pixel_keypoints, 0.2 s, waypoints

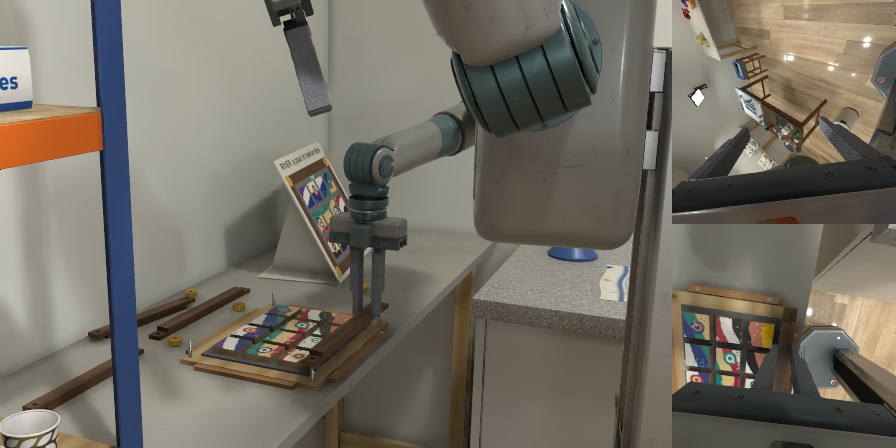R 55 149 1457, -1 97 23, 91 10 -40, 23. L -31 -159 759, 22 79 -57, 19 54 82, 128. Base. Camera 539, 1 -97 -23

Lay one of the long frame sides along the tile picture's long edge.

R531537502525633499535635505 L442133500 B500500500
